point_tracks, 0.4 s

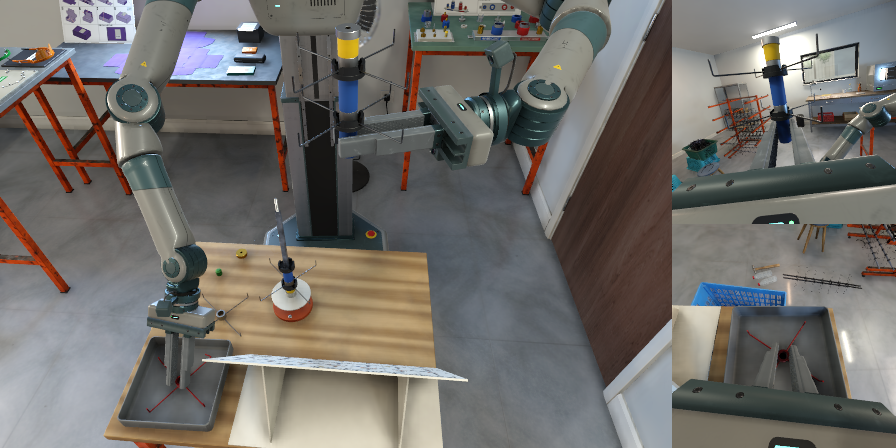R -337 333 912, -11 98 18, -97 -15 19, 20. L 12 -106 538, -98 17 -13, -21 -68 70, 21. Base. Camera 898, -3 -71 -70
0: (180.1, 326.2, 0.890)
1: (185.8, 380.7, 0.908)
2: (168.8, 376.6, 0.916)
10: (434.6, 126.1, 0.554)
11: (341.0, 130.6, 0.552)
12: (348.5, 148.2, 0.524)
base: (0.000, 0.000, 0.000)

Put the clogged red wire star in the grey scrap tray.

0: (180.2, 325.0, 0.888)
1: (191.1, 380.9, 0.904)
2: (163.9, 374.3, 0.916)
10: (434.8, 126.0, 0.554)
11: (343.0, 134.6, 0.545)
12: (346.7, 143.3, 0.531)
